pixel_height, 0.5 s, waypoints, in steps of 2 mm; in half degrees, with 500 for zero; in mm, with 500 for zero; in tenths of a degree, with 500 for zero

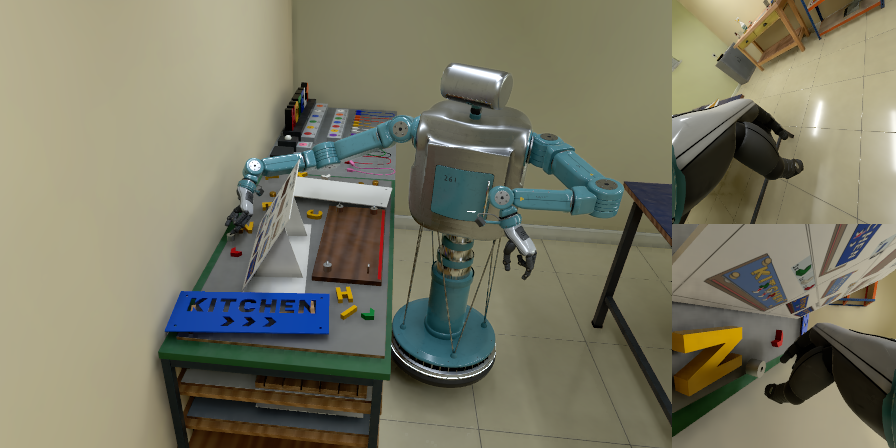R -341 936 1572, -63 70 -33, 47 0 -88, 25, tips 15 19 124, 15 75 125, 6 43 74. L 545 883 1262, 0 100 0, -65 0 76, 24, tips 16 -19 125, 15 -74 126, 7 -43 74. Base. Camera 1820, 1 50 86, 100 -2 0

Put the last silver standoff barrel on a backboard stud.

R230229435500500500493t500505500i500495500m500500500 L515270468500500500501t500500500m500499499 B500500500
